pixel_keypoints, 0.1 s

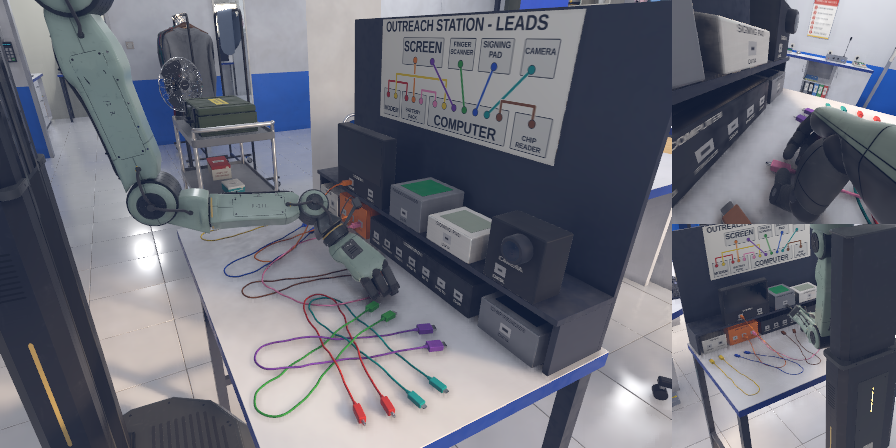R 119 156 996, 45 75 48, 45 27 -85, 7, tips 22 38 128, 24 75 131, 8 52 89, -13 48 79. Camera 566, -1 -91 -42

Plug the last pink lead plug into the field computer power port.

R526543508545594508550601508t501500500i500500500m500500500r500500500
